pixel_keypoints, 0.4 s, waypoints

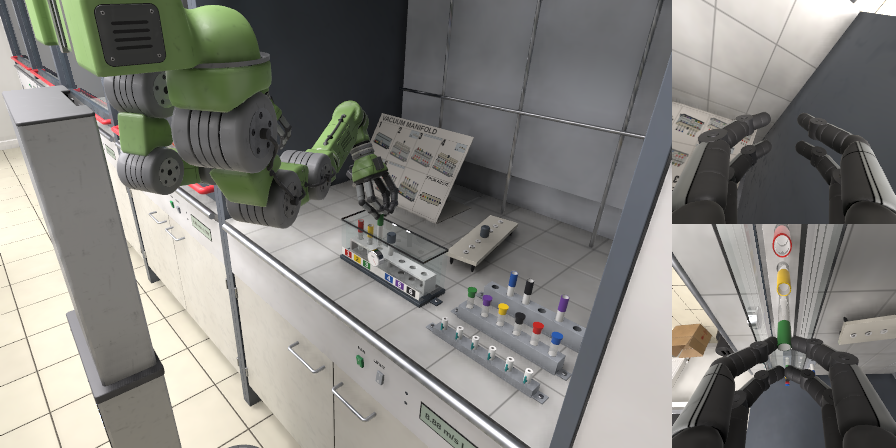R 124 -33 1183, 34 94 2, 77 -30 56, 10, tips 19 -12 147, 18 14 147, -18 7 144, -18 -6 144. L -190 -262 1444, 18 63 76, -92 -17 36, 29, tips 18 22 147, 18 -23 146, -18 -22 146, -18 22 146. Base. Camera 695, -1 -89 -46

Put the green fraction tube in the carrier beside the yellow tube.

R531426508543492511549488506t500508497i500487495m500497499r500503499 L428329500432374501447376499i500500500m500501499r500499499 B500500500
